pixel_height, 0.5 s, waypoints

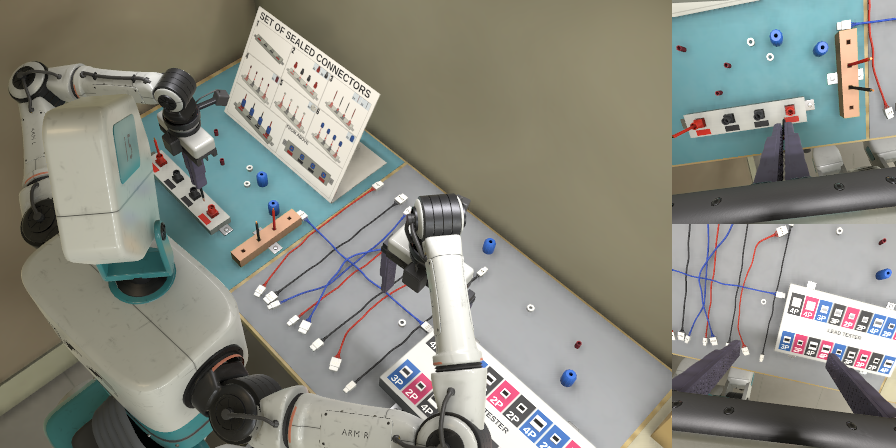R 140 1043 580, 0 100 0, 74 0 -67, 128. L -287 1148 944, 0 100 2, 67 1 -74, 4. Base. Camera 1278, 0 81 59, 100 0 0

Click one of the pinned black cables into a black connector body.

R419308235500500500500 L170148130499500501496
